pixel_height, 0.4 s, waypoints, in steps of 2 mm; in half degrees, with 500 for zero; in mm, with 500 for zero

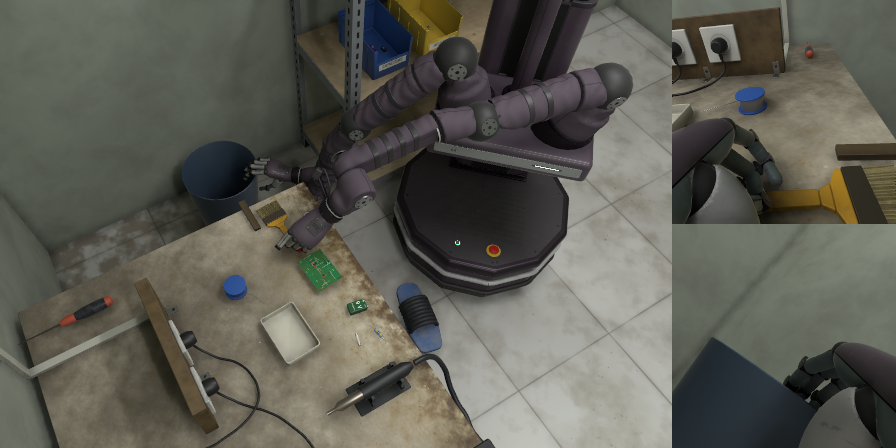R -297 1713 1285, -78 62 12, -61 -78 9, 62, tips 15 3 140, 21 80 141, 4 81 141, -12 81 136, -27 83 121. L -122 1306 811, -41 87 29, 63 4 77, 28, tips 16 -11 122, 15 -73 123, 7 -35 80, -9 -32 70, -22 -32 63. Camera 1965, 0 84 54, 100 0 0

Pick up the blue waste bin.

R254182126499500500488t500505500i500493500m500493500r500494500l500494500 L293232328499501496491t499493500i500506500m500500500r500500500l500500500
